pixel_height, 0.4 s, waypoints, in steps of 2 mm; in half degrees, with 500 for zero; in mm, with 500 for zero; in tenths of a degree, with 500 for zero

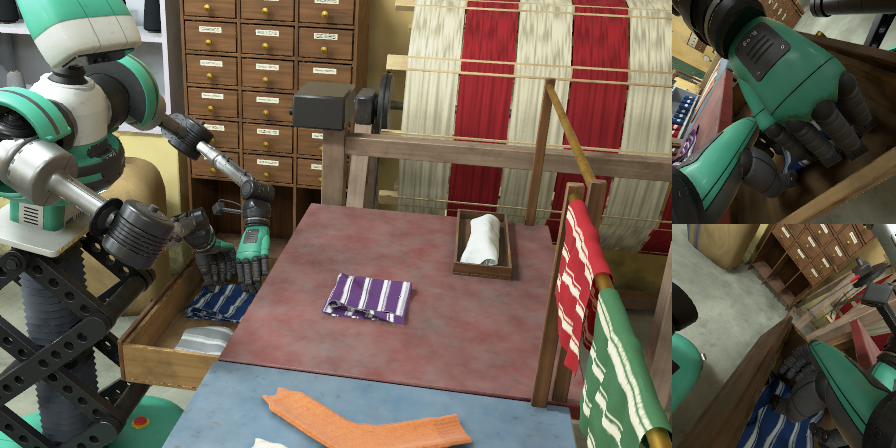R -263 802 1537, 14 99 -2, 15 0 99, 34, tips 14 23 124, 21 71 125, 4 71 125, -13 72 121, -28 74 109. L -166 799 1519, 20 98 -4, 22 0 98, 33, tips 15 -23 124, 21 -71 125, 4 -71 125, -13 -71 122, -28 -74 109. Base. Camera 1513, 1 39 92, 100 -3 0

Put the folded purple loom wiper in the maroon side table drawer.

R213269371500500500505t501497500i500503500m500503500r500503500l500503500 L253273373500500500508t500504500i500496500m500496500r500496500l500497500 B500500500
